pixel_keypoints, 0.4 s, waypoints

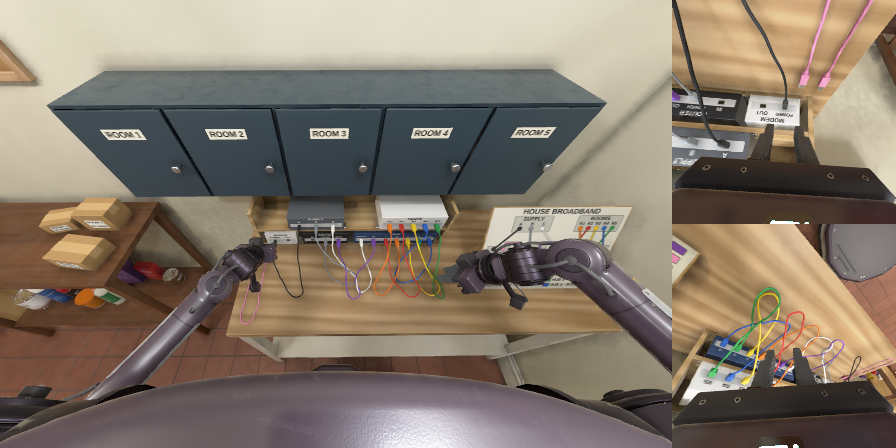R 308 143 631, -32 29 90, -71 55 -43, 25. L -234 74 758, 0 -13 99, -100 1 0, 28. Base. Head 0 52. Camera 769, 0 -61 -79

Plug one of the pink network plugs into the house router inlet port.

R646567500 L412565555417546546431546546 B500500500
